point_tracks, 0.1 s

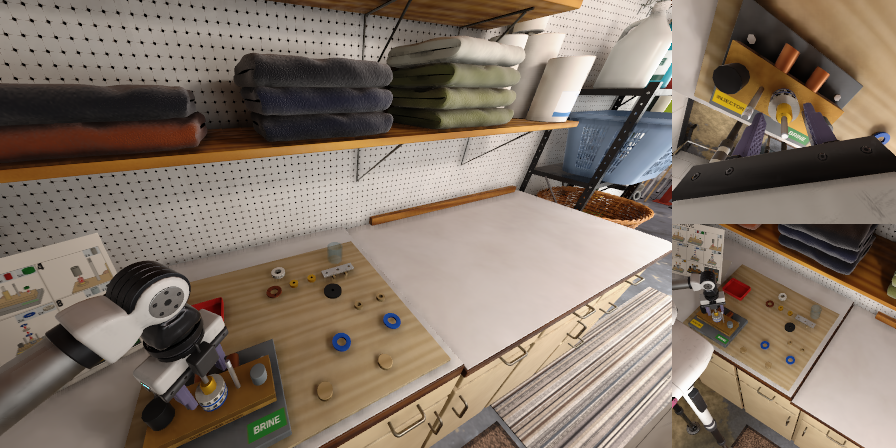R -229 276 393, 1 86 51, 37 -48 80, 54. Base. Camera 556, 0 -86 -51
0: (180.1, 340.0, 0.332)
1: (185.9, 403.9, 0.364)
2: (221.1, 360.1, 0.423)
base: (0.000, 0.000, 0.000)

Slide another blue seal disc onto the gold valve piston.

0: (171.3, 322.8, 0.313)
1: (178.3, 392.0, 0.345)
2: (216.2, 347.9, 0.403)
